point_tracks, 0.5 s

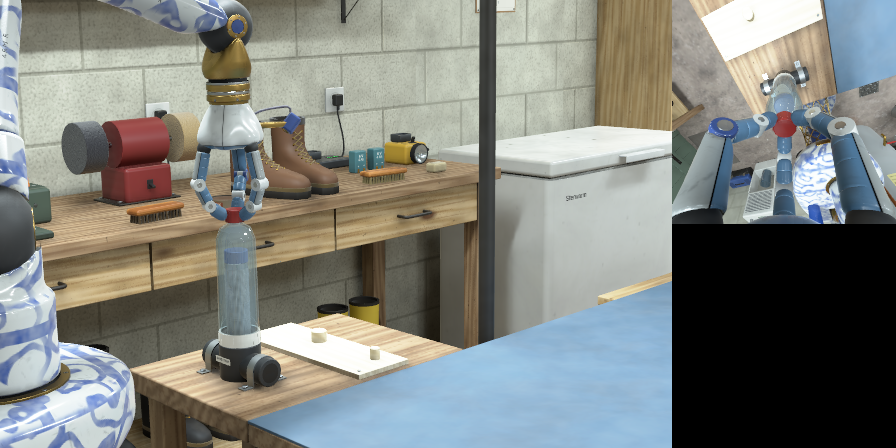R -142 -20 1518, 3 98 20, -14 20 -97, 20, tips 0 -17 145, 17 8 145, -15 10 145. Base. Camera 515, -2 -98 -19
0: (228.9, 122.8, 1.494)
1: (236.5, 206.2, 1.538)
2: (229.8, 211.6, 1.499)
3: (0.000, -0.017, 0.145)
4: (0.017, 0.008, 0.145)
5: (-0.015, 0.010, 0.145)
base: (0.000, 0.000, 0.000)

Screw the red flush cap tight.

0: (228.9, 123.2, 1.494)
1: (241.3, 207.2, 1.532)
2: (224.2, 211.6, 1.503)
3: (0.000, 0.009, 0.127)
4: (-0.019, -0.007, 0.117)
5: (0.016, -0.011, 0.119)
